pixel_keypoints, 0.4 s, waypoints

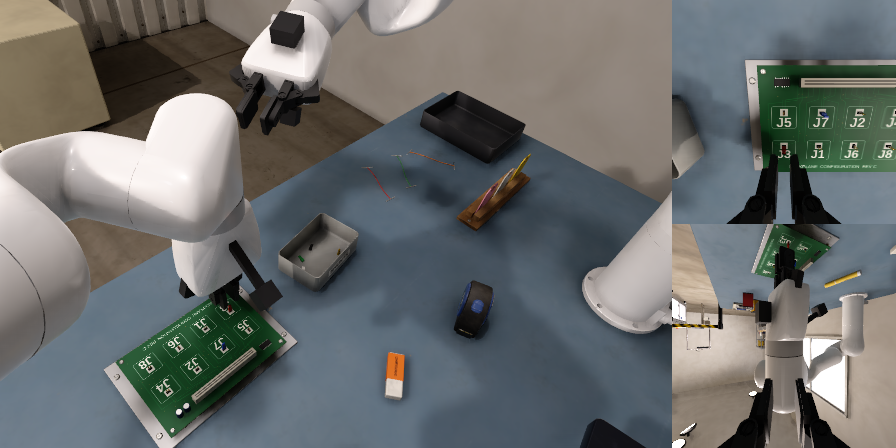R -94 -142 547, -32 82 -47, 95 29 -15, 22. L -154 88 602, -9 69 72, -69 48 -54, 12. Camera 572, 9 -69 -72

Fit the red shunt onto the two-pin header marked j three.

R459237500 L373460427374570437394551439
